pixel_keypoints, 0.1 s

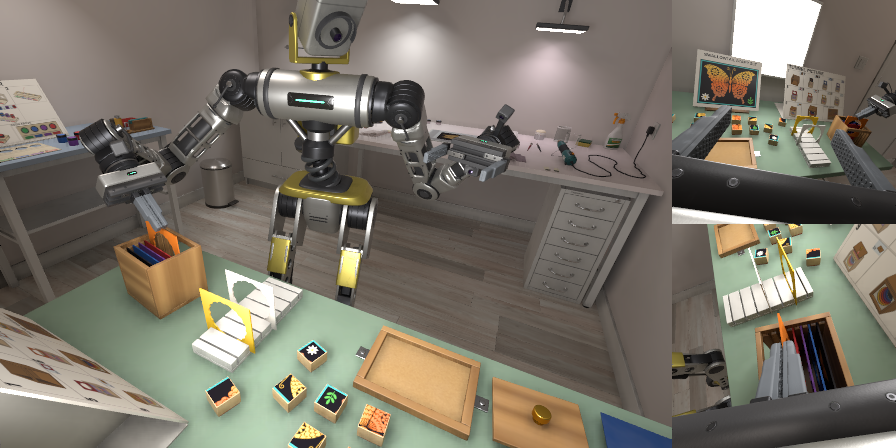R -352 -1 679, 57 82 -4, -58 36 -73, 1. L 233 -115 665, -72 36 -60, -70 -39 60, 110. Base. Camera 501, 5 -88 -47

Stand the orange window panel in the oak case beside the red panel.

R294441516329511513322516520 B500500500
